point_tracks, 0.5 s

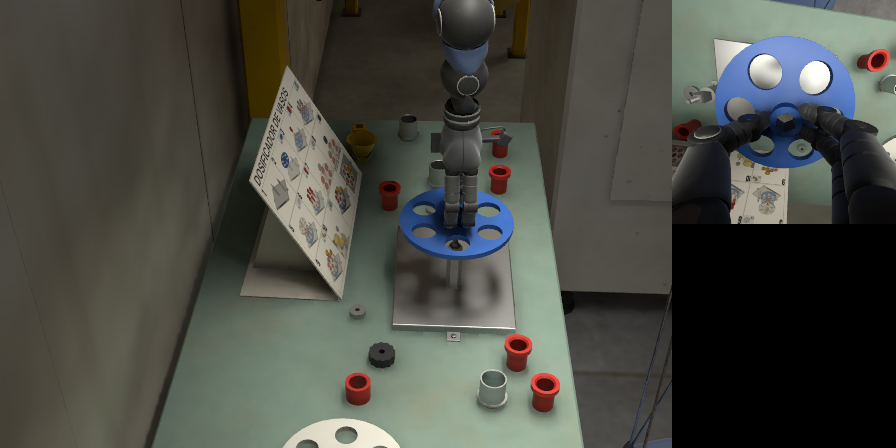R 213 -27 1696, 3 80 60, -3 60 -80, 34, tips 0 -28 176, 15 28 178, -15 28 178. Base. Camera 2009, -3 -80 -60
0: (459.1, 150.0, 1.625)
1: (455.1, 198.9, 1.718)
2: (457.4, 216.8, 1.675)
3: (0.000, -0.028, 0.176)
4: (0.015, 0.028, 0.178)
5: (-0.015, 0.028, 0.178)
base: (0.000, 0.000, 0.000)

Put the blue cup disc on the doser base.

0: (459.0, 153.2, 1.629)
1: (455.7, 204.1, 1.716)
2: (457.4, 217.1, 1.685)
3: (0.000, -0.003, 0.165)
4: (0.015, 0.007, 0.171)
5: (-0.015, 0.008, 0.171)
